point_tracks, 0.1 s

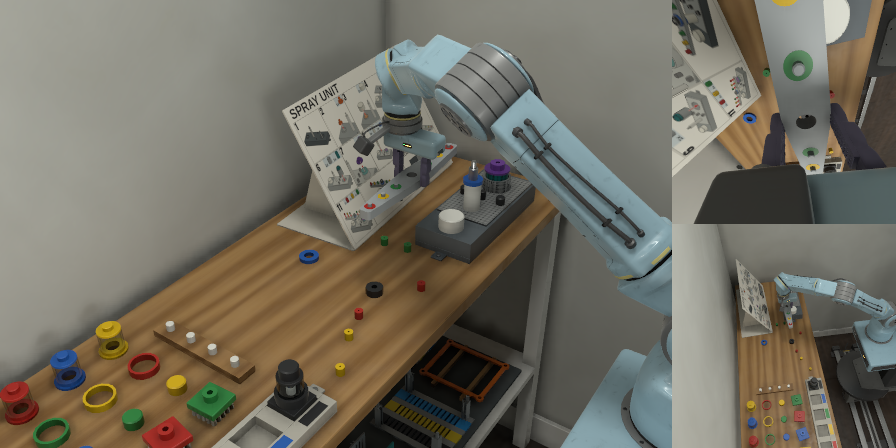R 119 -94 1336, 3 84 54, 80 30 -52, 43. Base. Camera 807, -4 -85 -53
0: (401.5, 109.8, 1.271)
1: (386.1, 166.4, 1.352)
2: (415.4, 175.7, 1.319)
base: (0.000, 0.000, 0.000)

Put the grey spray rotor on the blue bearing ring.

0: (425.6, 94.6, 1.287)
1: (411.2, 152.0, 1.366)
2: (436.3, 159.5, 1.338)
